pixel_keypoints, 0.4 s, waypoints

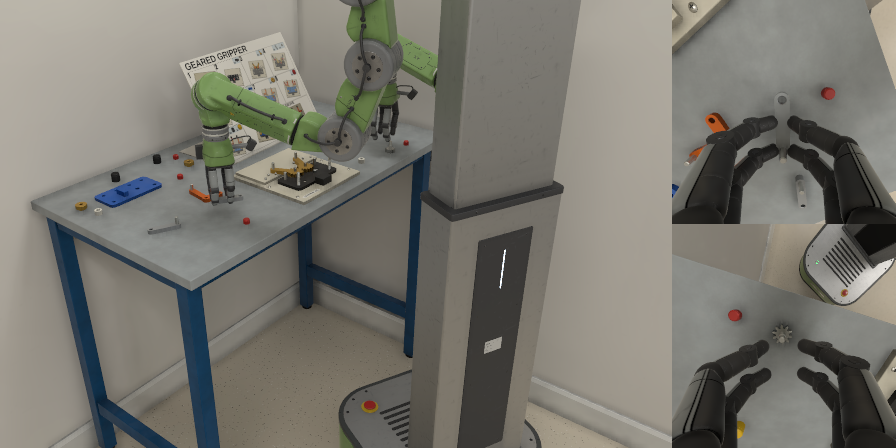R 135 -257 1975, 1 88 48, -35 45 -82, 31, tips 19 -23 147, 18 23 147, -18 23 147, -18 -23 146. L -269 -63 1642, 0 88 47, 28 45 -85, 9, tips 19 11 146, 18 -15 145, -18 -13 145, -18 12 145. Base. Camera 776, -1 -88 -48

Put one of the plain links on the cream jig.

R548302500549358502544369498t500500500i500500500m500500500r500500500 L415349565417418566419414560t500474485i500537478m500536478r500466479 B500500500
